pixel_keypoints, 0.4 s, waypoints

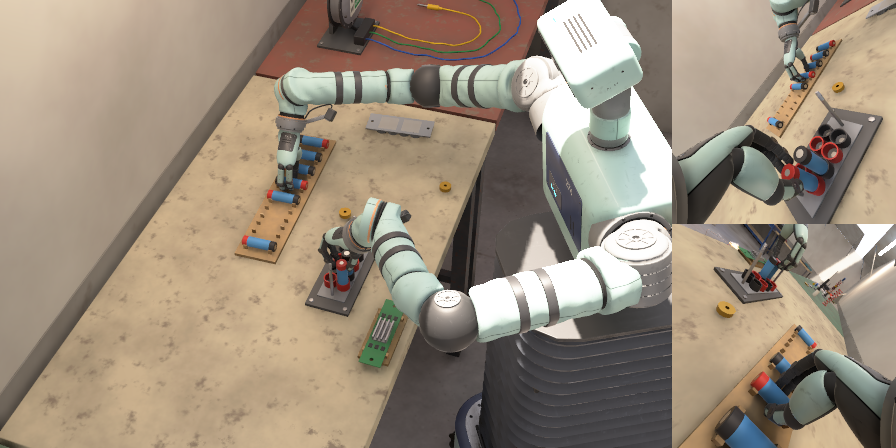R -97 -93 2052, 4 70 72, -31 69 -65, 19, tips 13 23 104, 17 54 106, 4 55 105. L 12 74 1803, 4 69 72, 81 39 -43, 18, tips 13 -23 104, 18 -55 105, 3 -54 105. Base. Camera 1422, -5 -70 -71

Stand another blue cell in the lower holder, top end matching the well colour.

R451372500457430497453440503t500511497i500491498m500496499 L503491500516564499495548501t500506500i500494500m500493500 B500500500
